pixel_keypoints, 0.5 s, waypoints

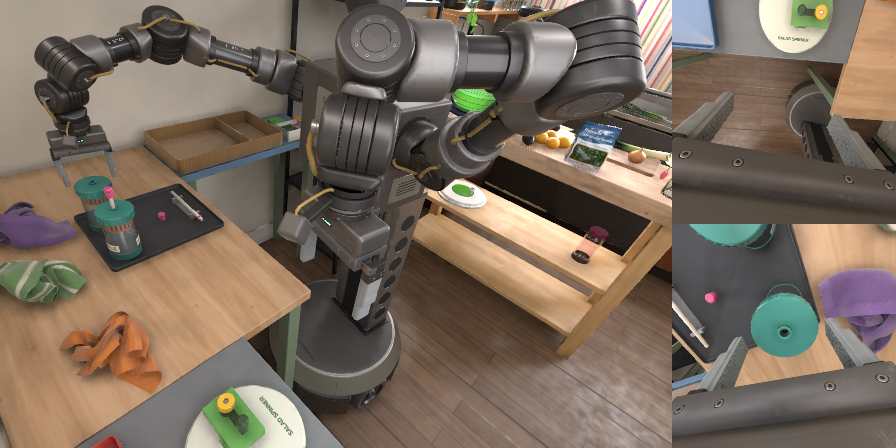R -619 -121 917, -12 78 61, -79 29 -54, 91. L -5 74 492, -13 79 60, -60 -55 58, 110. Base. Camera 698, 13 -79 -61

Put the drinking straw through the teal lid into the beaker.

R282366503301421498277429529 L508473500 B500500500
